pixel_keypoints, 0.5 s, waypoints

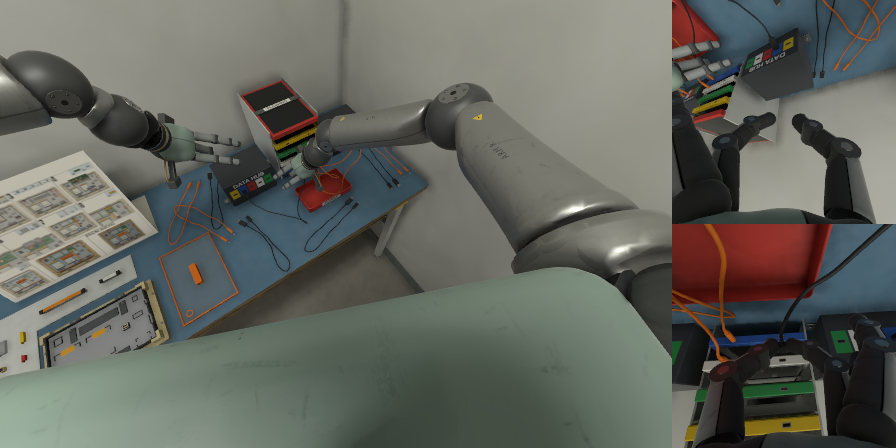R -130 -187 861, -36 3 93, -79 53 -32, 5, tips 0 -14 143, 23 77 145, 0 9 144, -23 87 141. L -351 -175 615, -2 -5 100, -100 4 -1, 18, tips 0 18 145, 23 -103 129, 0 -17 146, -23 -102 129. Base. Camera 757, 0 -48 -88

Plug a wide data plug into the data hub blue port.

R470417550465428542461430546t500533479i500500500m500453455r500502498 L332376501355397500372396501t500500500i500500500m500500500r500500500 B500500500
